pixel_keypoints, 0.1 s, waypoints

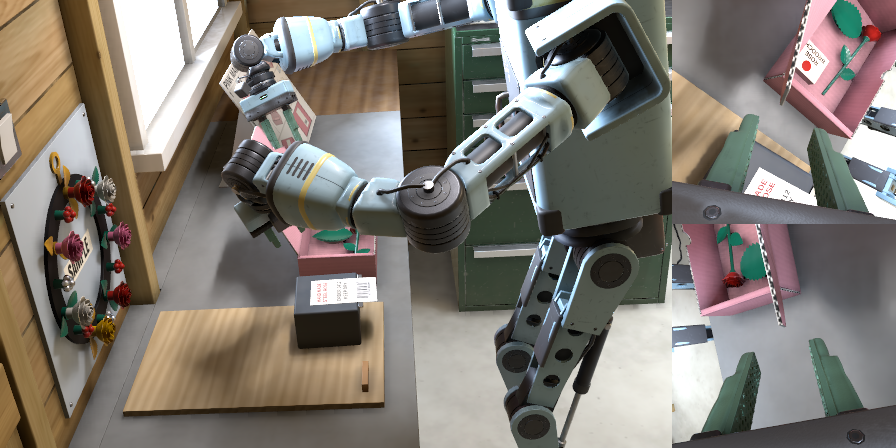R -105 -178 1890, 41 91 5, -88 39 26, 40. L -86 15 1539, 23 49 84, 84 -54 9, 40. Base. Camera 920, -8 -87 -48

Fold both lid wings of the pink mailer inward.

R426319488463385487439403488 L423461525460498522432524524 B500500500
